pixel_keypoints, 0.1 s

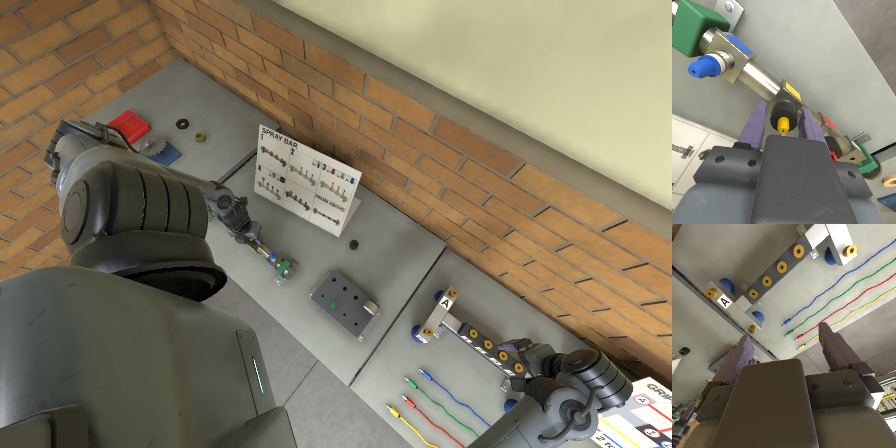R 429 338 653, 0 40 91, 38 85 -37, 94. L -300 56 1002, 0 40 92, -99 -14 6, 47. Base. Camera 1045, 0 -40 -91

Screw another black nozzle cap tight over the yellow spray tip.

R717720500 L406502500407526494425518506
